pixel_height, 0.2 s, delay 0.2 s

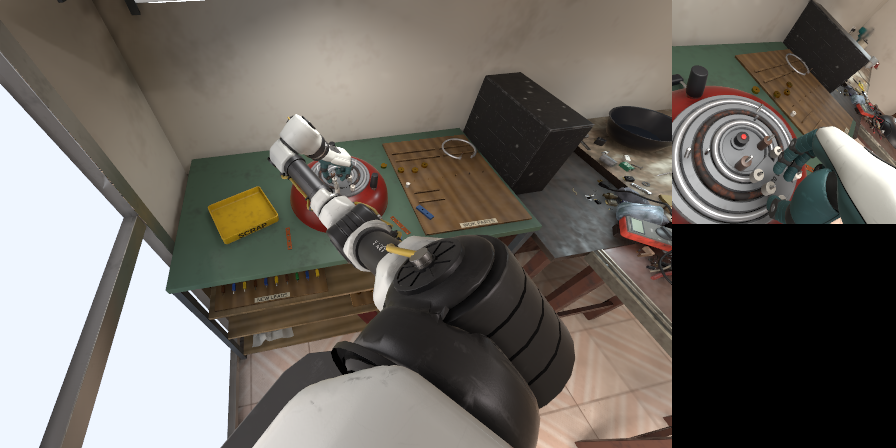R -2 583 656, 0 100 0, 89 0 46, 23, tips 15 28 124, 24 66 125, 6 66 125, -10 40 66, -22 40 59. Base. Head -51 51. Camera 732, 0 78 63, 100 0 0

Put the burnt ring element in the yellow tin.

R334180132500500500501t500500500m500500500r500500499l501500499 B500500500
